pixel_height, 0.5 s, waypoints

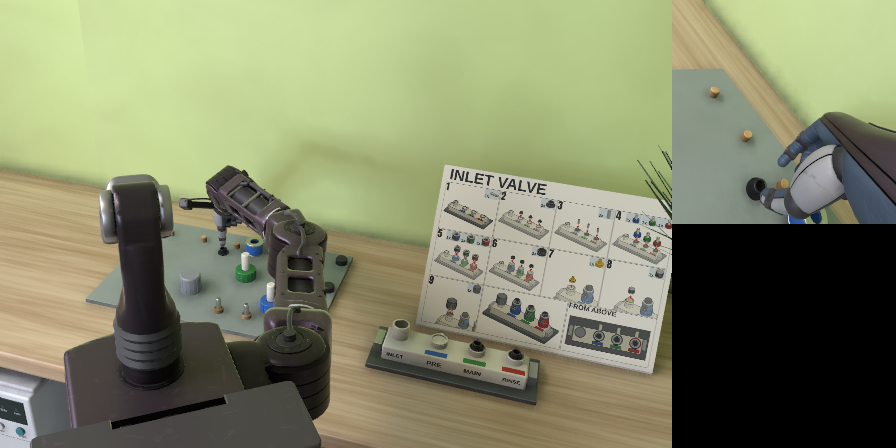R -192 822 1331, -5 100 7, -6 -7 100, 15, tips 13 20 105, 12 59 106, 5 36 62, -9 34 55, -18 32 50. Base. Camera 877, 2 51 86, 100 -5 0

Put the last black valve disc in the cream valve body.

R222246024500500500501t500500500i500500500m500500500r500500500l500500499 B500500500
